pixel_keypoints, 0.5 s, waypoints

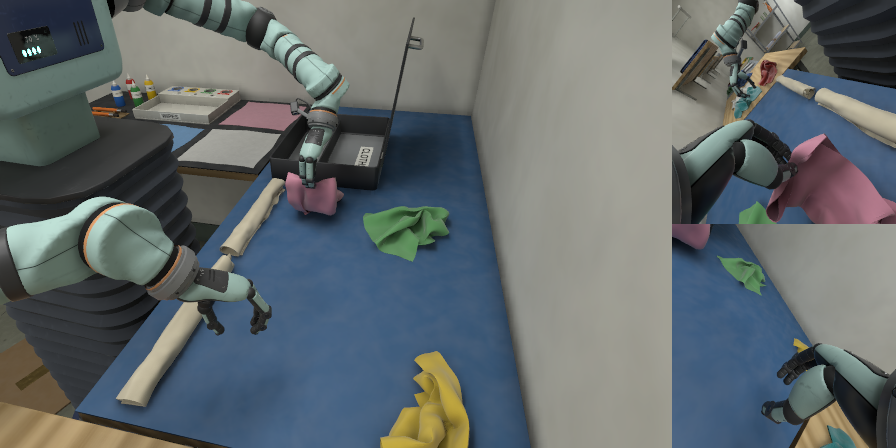R -136 139 539, 2 81 58, 98 -12 13, 34, tips 13 16 104, 18 63 105, 4 63 105. L -54 -92 852, 0 81 58, 25 -56 79, 1, tips 14 -35 103, 18 -48 104, 4 -48 104. Base. Camera 527, 0 -81 -58

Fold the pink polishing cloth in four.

R384550500379654499422644501t500500500i500499500m500500500 L469378493472453491471458497t500492497i499505499m500501500 B500500500
